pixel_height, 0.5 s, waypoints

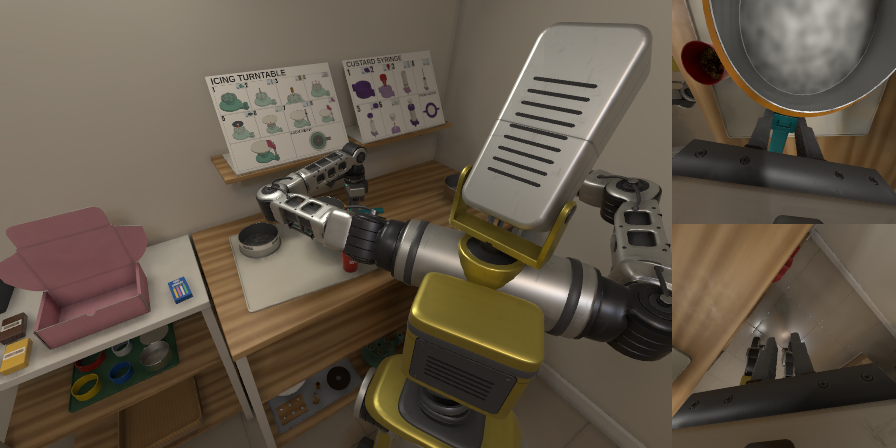R 501 598 819, 0 100 0, 99 0 -11, 20. L 46 588 887, 0 100 0, -16 0 99, 30. Base. Camera 725, -1 58 81, 100 2 0

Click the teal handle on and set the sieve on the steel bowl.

R495222127500500500500 L353211137500500501470 B574490344
